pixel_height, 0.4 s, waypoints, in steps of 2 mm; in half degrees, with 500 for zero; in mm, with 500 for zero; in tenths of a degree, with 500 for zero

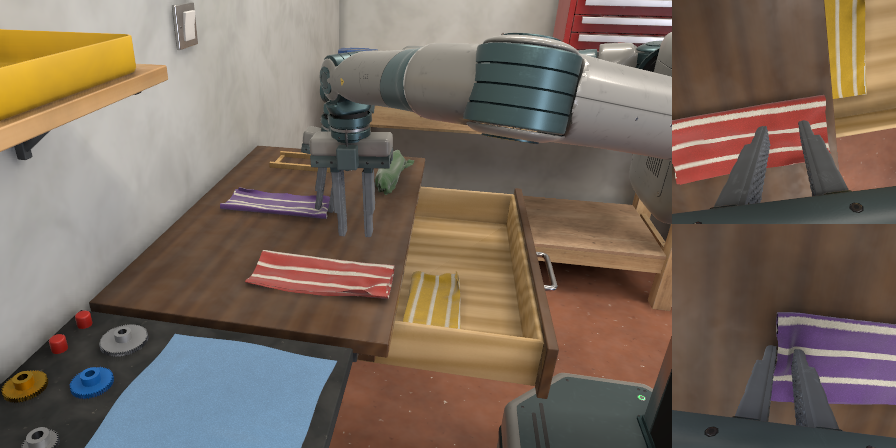R -20 508 1116, -13 99 3, -97 -13 21, 19. L 37 430 848, 7 100 -1, 97 -7 -21, 34. Base. Camera 1333, 0 45 89, 100 -1 0

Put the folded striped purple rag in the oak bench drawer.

R323204412501500502495 L354227451 B500500500
